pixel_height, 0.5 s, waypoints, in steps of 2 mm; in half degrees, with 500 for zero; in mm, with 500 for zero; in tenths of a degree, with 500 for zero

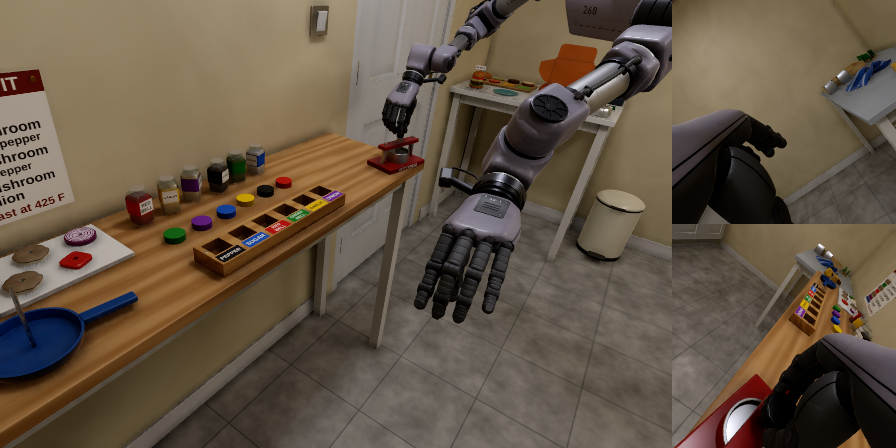R 233 404 1275, 1 100 0, -56 1 -83, 31, tips 14 24 124, 23 70 125, 5 70 125, -12 65 122, -32 65 110. L 152 323 388, -23 88 -42, 48 48 74, 96, tips 15 12 123, 26 -105 124, 5 -106 125, -16 -106 122, -40 -102 103. Base. Camera 1383, 4 51 86, 100 -8 0

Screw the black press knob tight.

R400128490500618502484t502517496i499490498m500494499r500499500l500499500 L442296530500500500500 B500500500
